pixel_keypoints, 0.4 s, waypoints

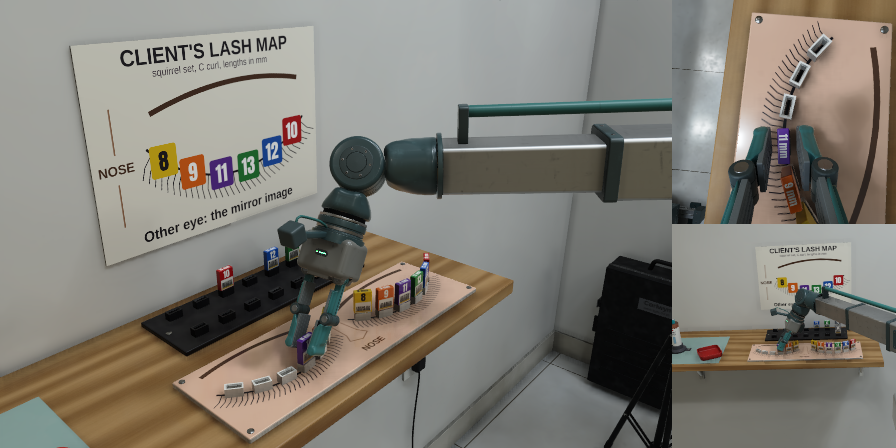R -36 145 768, -29 96 -6, -82 -21 54, 21. Camera 461, -1 -93 -37

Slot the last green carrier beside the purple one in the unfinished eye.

R498522496485668493457651497
